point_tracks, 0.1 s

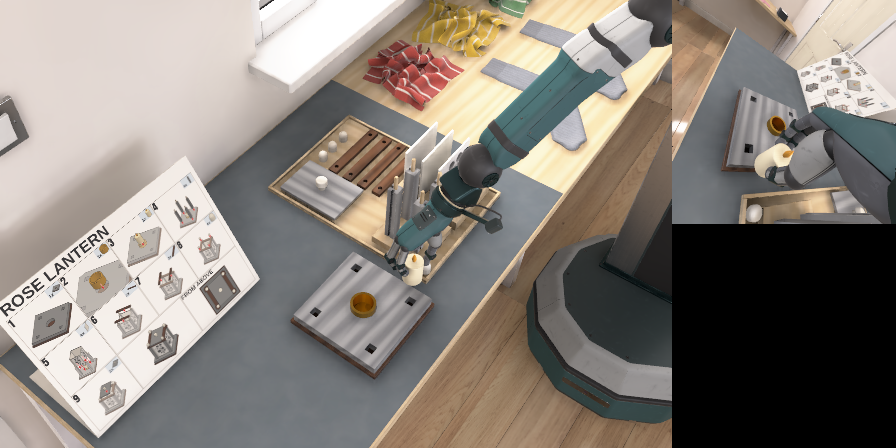R 147 75 1357, 0 64 77, -93 28 -23, 31, tips 15 23 124, 24 69 125, 6 70 125. Base. Camera 1197, -1 -64 -77
0: (418.7, 222.3, 1.265)
1: (425.5, 258.9, 1.363)
2: (400.9, 266.8, 1.352)
3: (0.015, 0.023, 0.124)
4: (0.024, 0.069, 0.125)
5: (0.006, 0.070, 0.125)
base: (0.000, 0.000, 0.000)

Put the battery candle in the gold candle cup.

0: (418.4, 222.3, 1.265)
1: (421.8, 260.2, 1.362)
2: (404.2, 265.8, 1.353)
3: (0.015, 0.038, 0.121)
4: (0.023, 0.062, 0.123)
5: (0.006, 0.062, 0.123)
base: (0.049, -0.002, -0.076)
